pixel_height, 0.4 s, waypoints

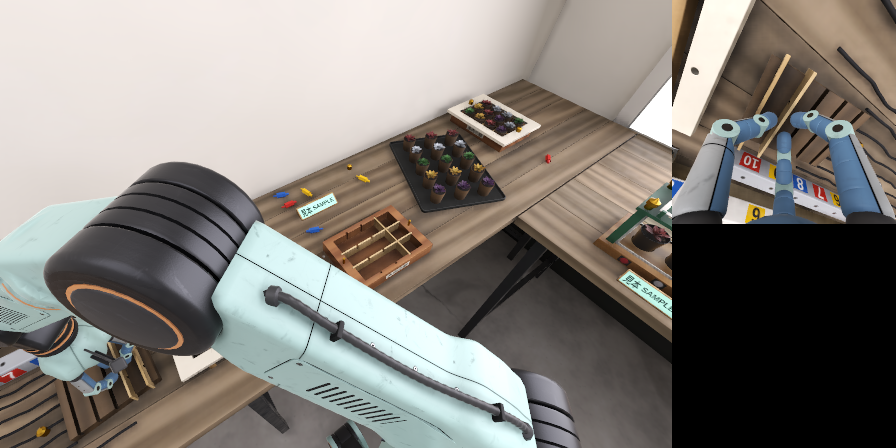R -407 613 160, 0 100 -1, -76 0 -65, 19, tips 0 -18 146, 15 9 147, -15 9 146. Base. Camera 657, 0 78 63, 100 0 0

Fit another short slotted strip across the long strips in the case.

R114366038500500500501t500500500i500500500m499501500 B500500500
